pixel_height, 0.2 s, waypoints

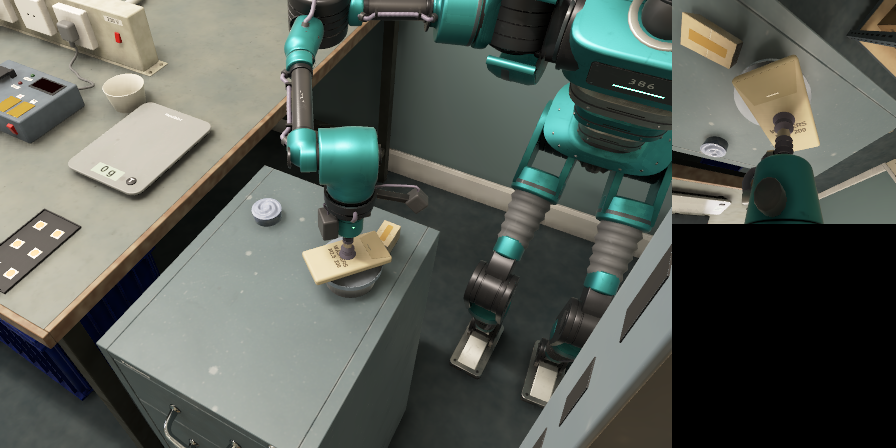R 9 626 509, -3 100 -4, 28 -3 -96, 0. Camera 700, -1 74 67, 100 1 0

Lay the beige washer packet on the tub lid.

R350250065500500500500
